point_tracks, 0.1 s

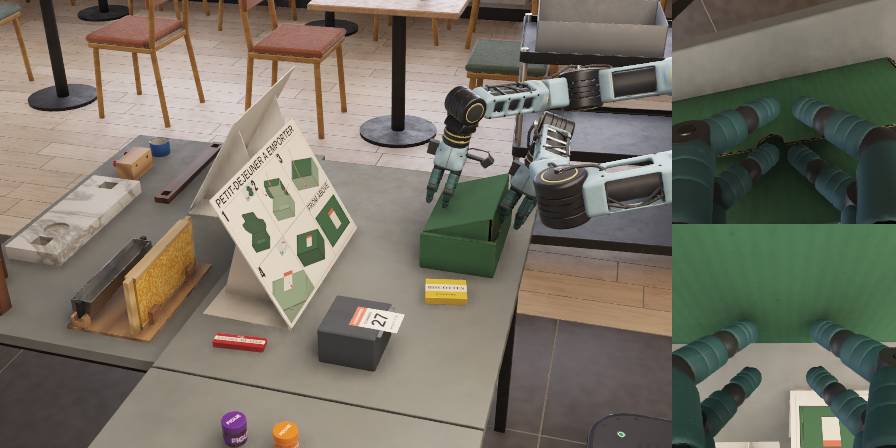R 233 -66 1960, -17 83 54, -32 47 -82, 32, tips 19 -24 131, 19 24 131, -19 24 131, -19 -24 131. L 384 -14 1908, -27 79 55, -51 37 -78, 7, tips 18 13 130, 19 -10 130, -19 -11 130, -19 10 129. Base. Camera 1018, -2 -87 -49
0: (452.6, 146.5, 1.896)
1: (441.9, 188.4, 1.982)
2: (436.7, 198.7, 1.939)
3: (0.019, -0.024, 0.131)
4: (0.019, 0.024, 0.131)
5: (-0.019, 0.024, 0.131)
6: (-0.019, -0.024, 0.131)
10: (533.4, 171.1, 1.842)
11: (509.5, 218.8, 1.897)
12: (513.8, 214.3, 1.918)
13: (0.018, 0.013, 0.130)
14: (0.019, -0.010, 0.130)
15: (-0.019, -0.011, 0.130)
16: (-0.019, 0.010, 0.129)
base: (0.000, 0.000, 0.000)

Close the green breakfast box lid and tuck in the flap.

0: (452.7, 147.4, 1.897)
1: (442.2, 189.2, 1.982)
2: (437.0, 199.5, 1.939)
3: (0.019, -0.025, 0.131)
4: (0.019, 0.023, 0.131)
10: (538.0, 170.0, 1.838)
11: (514.0, 218.0, 1.893)
12: (518.2, 213.4, 1.914)
13: (0.018, 0.014, 0.130)
14: (0.019, -0.011, 0.130)
15: (-0.019, -0.012, 0.130)
16: (-0.019, 0.011, 0.129)
